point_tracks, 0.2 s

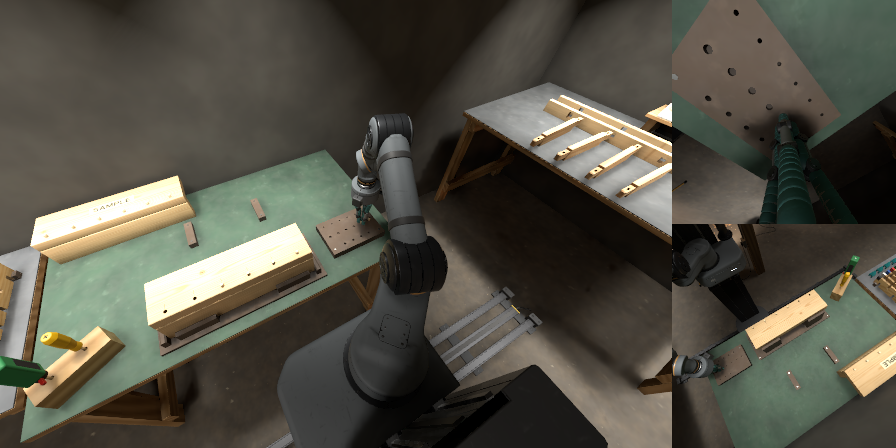R 104 -16 1057, 0 63 78, -49 -68 55, 8. Base. Camera 866, 0 -62 -78
0: (363.3, 198.0, 0.964)
1: (362.7, 221.4, 1.050)
2: (358.9, 216.6, 1.065)
base: (0.000, 0.000, 0.000)

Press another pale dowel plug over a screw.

0: (363.5, 197.1, 0.960)
1: (362.3, 219.9, 1.048)
2: (359.5, 216.5, 1.059)
